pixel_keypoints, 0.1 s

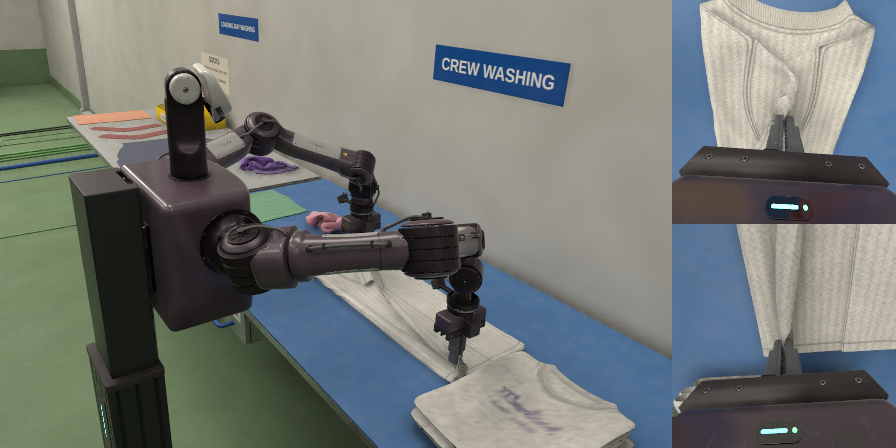R 267 297 1280, -3 92 38, 83 -19 52, 3. L 71 84 1695, -2 92 39, 83 -20 52, 3. Base. Camera 1629, 2 -92 -39

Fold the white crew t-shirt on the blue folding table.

R624634505615704506620701503 L525496508526551507522552510 B500500500
